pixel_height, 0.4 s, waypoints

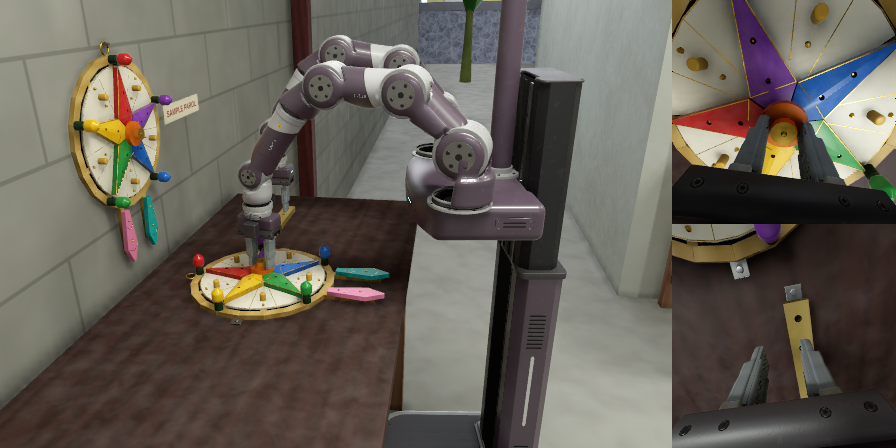R -181 549 1501, 0 100 0, -98 0 19, 39. L -193 583 1210, -1 100 0, 92 1 -39, 36. Base. Camera 642, -1 37 93, 100 2 0

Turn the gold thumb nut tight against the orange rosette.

R276206093 L261260059500403499500 B500500500
